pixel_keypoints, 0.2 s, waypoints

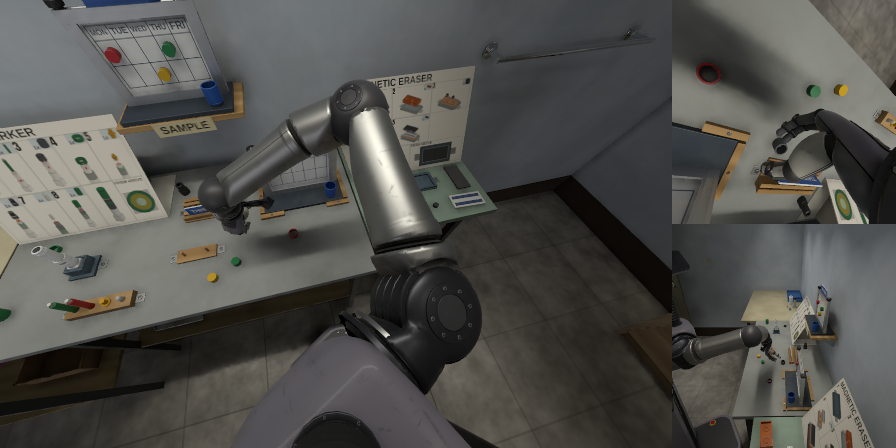R -249 -24 626, -2 -34 94, -33 89 32, 40, tips 12 13 105, 20 65 106, 5 66 106, -9 34 55. Base. Head -43 59. Camera 1411, 0 -52 -86

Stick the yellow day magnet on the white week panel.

R371513453401491487391525461t500500500i500500500r500500500 B500500500
